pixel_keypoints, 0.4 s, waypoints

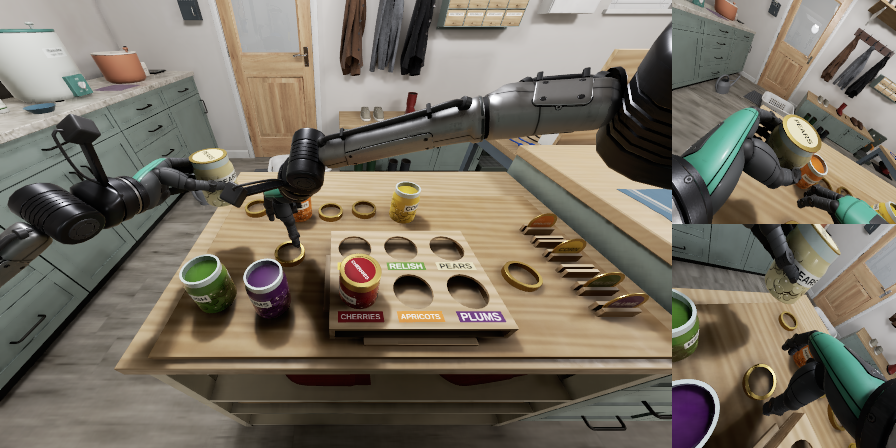R -112 7 488, 0 74 67, -59 -55 60, 88, tips 15 -5 125, 24 98 125, 7 98 126, -10 40 66, -22 39 60. L -248 -97 458, 74 -7 67, 58 56 -59, 65, tips 15 -8 124, 20 -88 125, 4 -88 125, -13 -87 122, -28 -84 109. Base. Head 0 30. Camera 434, 0 -75 -67

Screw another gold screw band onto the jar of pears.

R445482613464560607445520588t500501500i500499500m500500500r500500499l500500500 L301420497384440507375418489t502468495i500517499m500510499r501505500 B500500500
